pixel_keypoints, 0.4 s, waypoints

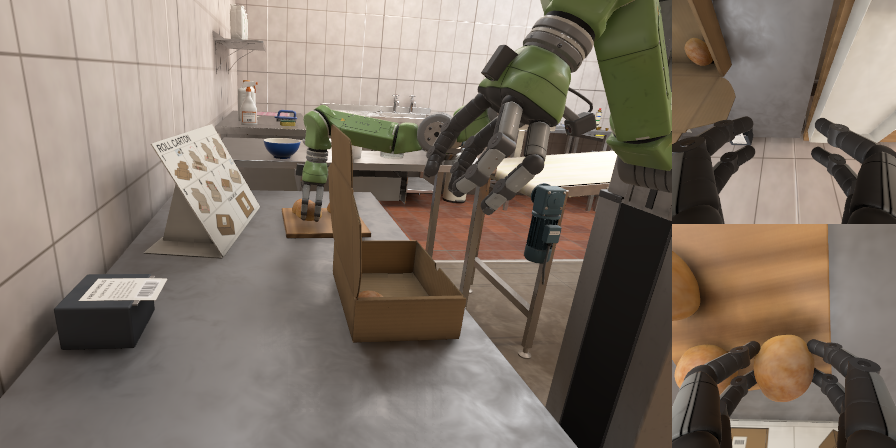R -72 -34 1222, -12 94 32, 2 33 -94, 51, tips 18 -33 147, 18 34 147, -18 34 147, -18 -34 147. L 132 -42 458, -53 82 21, 13 32 -94, 66, tips 19 41 143, 18 -41 143, -18 -41 143, -18 41 143. Base. Camera 404, 5 -94 -33

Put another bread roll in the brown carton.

R491393459485452458486461463t501500500i500499500m500499500r500502500 L691292497639456503607428494t500500500i500500500m500500500r500500500 B500500500
